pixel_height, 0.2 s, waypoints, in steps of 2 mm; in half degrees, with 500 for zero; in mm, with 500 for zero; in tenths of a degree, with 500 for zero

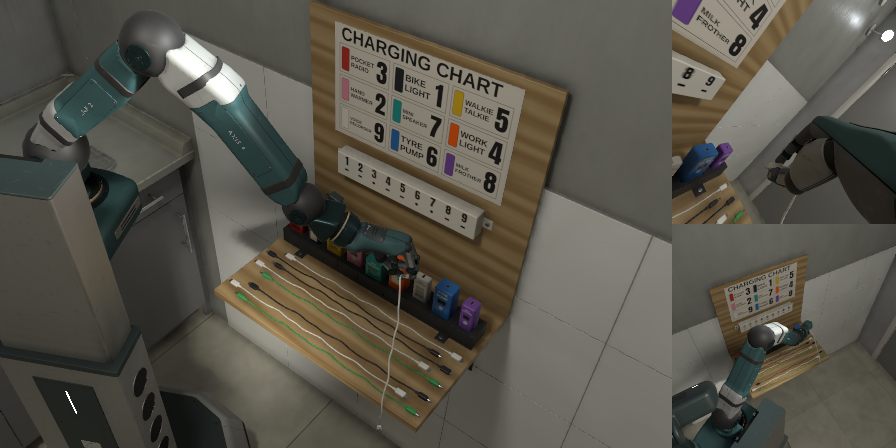R 126 899 849, 38 92 -7, 88 -39 -27, 0, tips 18 36 124, 17 58 125, 6 45 62. Base. Camera 1989, 0 67 74, 100 0 0

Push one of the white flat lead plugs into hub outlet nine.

R419258545502492500499t502516494i502484494m500500500 B500500500
